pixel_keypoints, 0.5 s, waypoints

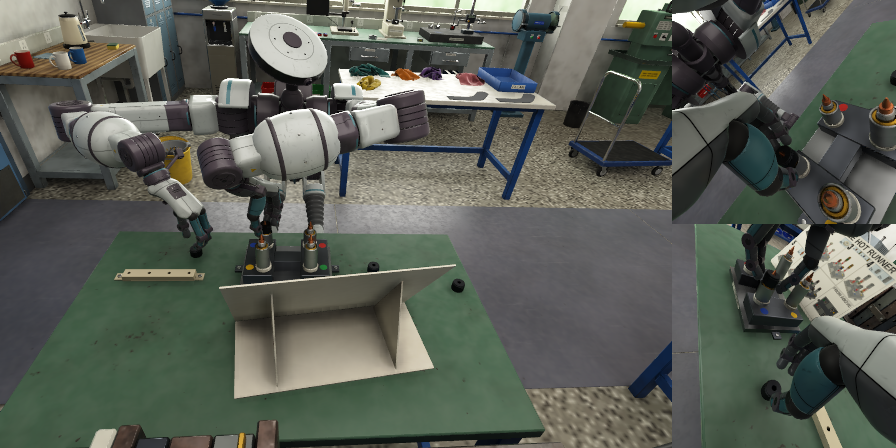R -390 35 1027, -6 81 59, 81 39 -45, 39, tips 21 29 153, 34 88 155, 9 88 154. L -190 1 997, -6 81 58, -40 51 -76, 38, tips 23 -29 153, 34 -87 155, 9 -88 154. Base. Camera 717, 6 -81 -58

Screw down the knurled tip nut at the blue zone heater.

R350462500350510502365525498t500500500i500500500m500500500 L426440499435509501423490498t499501500i500500500m500500500 B500500500
